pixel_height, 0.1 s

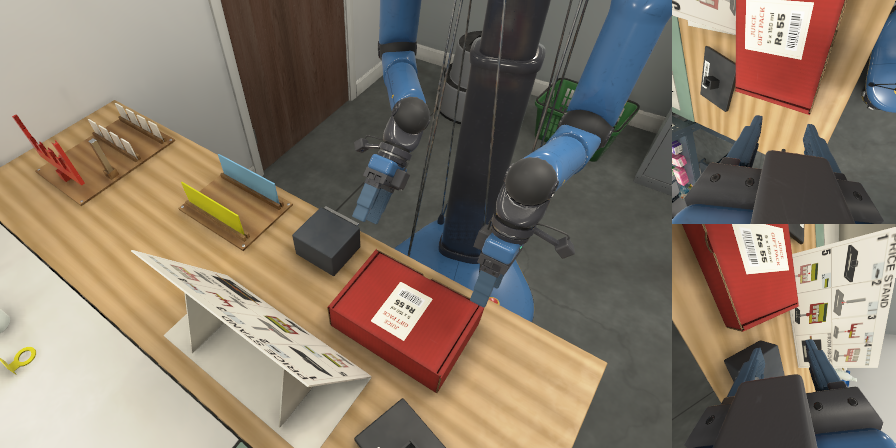R 17 731 652, -44 67 -61, -40 -75 -53, 60. L 227 737 465, -20 94 -27, 56 34 76, 60. Base. Camera 905, -5 76 65, 100 7 0

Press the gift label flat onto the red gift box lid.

done
